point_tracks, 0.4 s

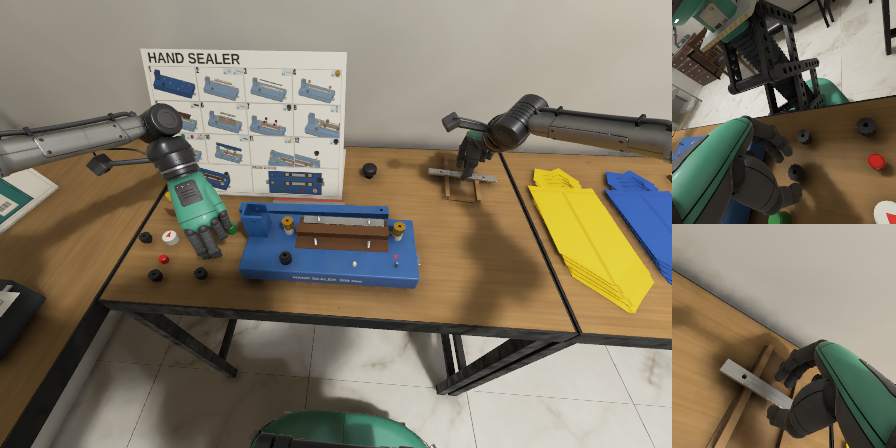R 308 -131 681, 1 62 79, 20 -77 60, 29, tips 15 25 125, 24 69 125, 6 69 125, -10 40 66, -21 40 59. L -248 36 553, 1 61 79, -49 -68 54, 33, tips 16 -22 125, 24 -71 125, 7 -70 125, -10 -40 66, -21 -39 60. Base. Head 4 43. Camera 495, -1 -62 -79
0: (483.6, 123.5, 0.586)
1: (464.3, 175.1, 0.666)
2: (462.8, 161.6, 0.696)
3: (0.015, 0.025, 0.125)
4: (0.024, 0.069, 0.125)
5: (0.006, 0.069, 0.125)
6: (-0.010, 0.040, 0.066)
7: (-0.021, 0.040, 0.059)
10: (180.6, 199.8, 0.458)
11: (204.5, 232.1, 0.567)
12: (211.3, 251.7, 0.539)
13: (0.016, -0.022, 0.125)
14: (0.024, -0.071, 0.125)
15: (0.007, -0.070, 0.125)
16: (-0.010, -0.040, 0.066)
17: (-0.021, -0.039, 0.060)
base: (0.000, 0.000, 0.000)
head: (0.077, 0.746)

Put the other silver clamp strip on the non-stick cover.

0: (481.7, 128.7, 0.595)
1: (462.6, 177.5, 0.678)
2: (461.5, 166.9, 0.701)
3: (0.015, 0.031, 0.125)
4: (0.024, 0.065, 0.125)
5: (0.006, 0.064, 0.125)
7: (-0.022, 0.040, 0.059)
10: (180.6, 199.8, 0.458)
11: (204.4, 232.0, 0.567)
12: (211.3, 251.8, 0.539)
13: (0.015, -0.023, 0.125)
16: (-0.010, -0.041, 0.066)
